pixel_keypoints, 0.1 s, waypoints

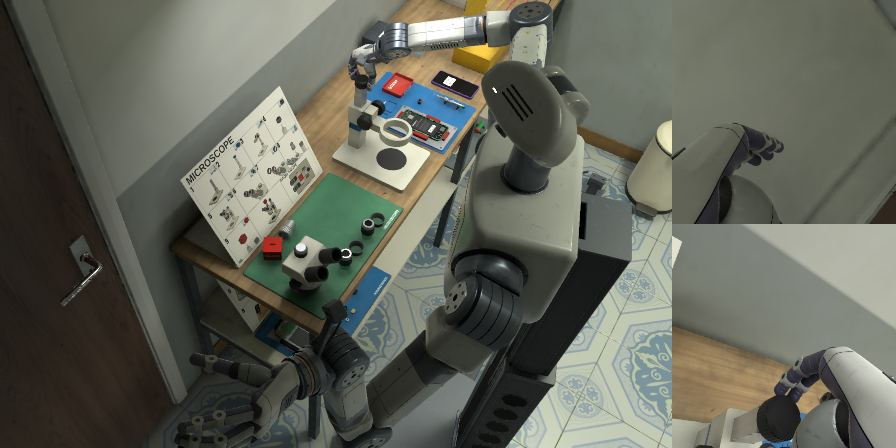R 74 -404 1796, -2 60 80, -61 -64 46, 46, tips 15 16 124, 23 77 126, 6 78 125, -10 40 66, -21 39 59. L -177 210 789, -98 -13 -17, -7 -53 84, 96, tips 15 12 123, 21 -106 124, 4 -106 125, -13 -107 122, -28 -104 102. Base. Camera 2241, 4 -61 -79

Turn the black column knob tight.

R528232501535289506516281495t500500500i500500500m500500500r500500499l500500500 L452763501 B500500500
